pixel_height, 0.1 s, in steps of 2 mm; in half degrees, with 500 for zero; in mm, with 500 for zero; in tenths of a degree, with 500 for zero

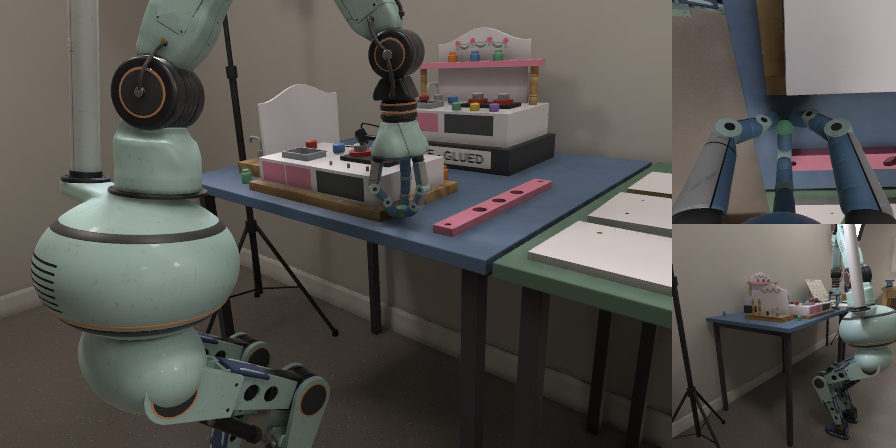R 95 269 850, 0 100 0, 98 0 20, 15, tips 0 -15 146, 14 8 146, -13 9 146. Base. Camera 1060, -2 32 95, 100 7 0

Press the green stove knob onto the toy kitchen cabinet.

R395181417500498500485t500520488i474486481m525484482
